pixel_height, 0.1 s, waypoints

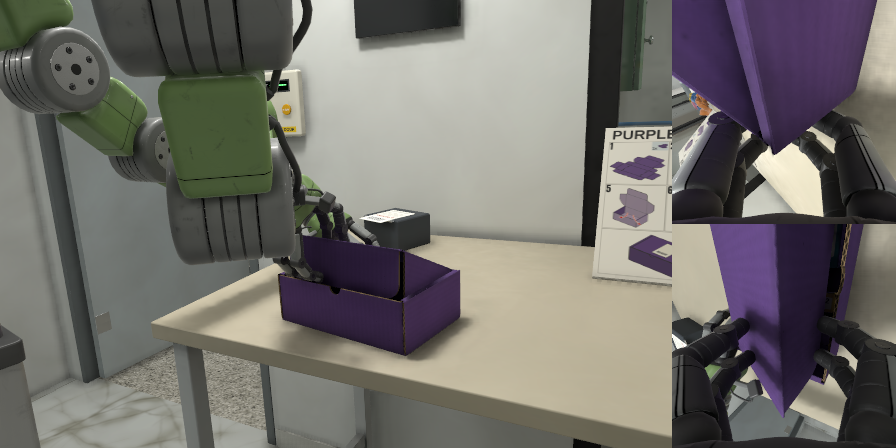R -38 238 830, 34 85 41, -54 53 -65, 63, tips 19 -40 146, 18 39 146, -18 39 146, -18 -38 147. L 47 314 963, 65 66 -38, -43 73 52, 0, tips 19 7 146, 18 -6 146, -18 -6 146, -18 7 146. Base. Camera 352, -1 22 97, 100 6 0

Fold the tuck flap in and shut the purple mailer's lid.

R314260107487500511511t500493500i500507500m500507500r500492500 L365264046500500500500t500503499i500497500m500497499r500503499 B500500500
